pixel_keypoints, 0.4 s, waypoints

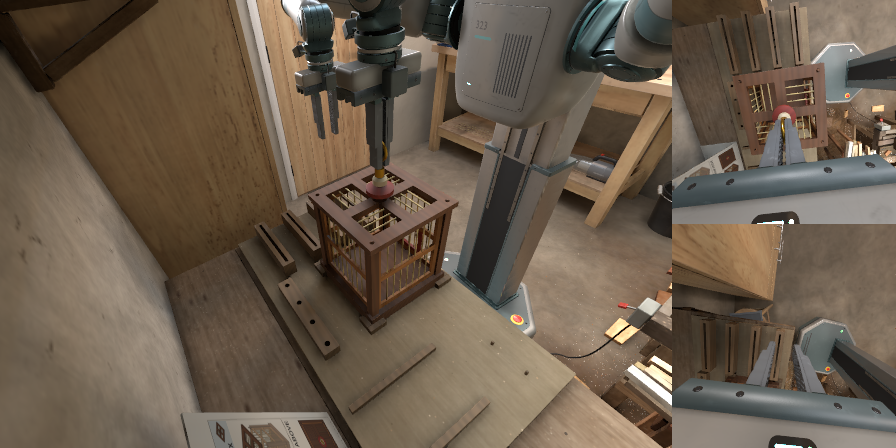R -22 -259 881, 9 76 65, 83 -42 37, 32. L 78 -116 566, 9 75 65, 83 -42 37, 5. Base. Camera 623, -9 -75 -65

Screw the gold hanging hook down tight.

R486295500483365500499357500 L542301501548402495537405507 B500500500
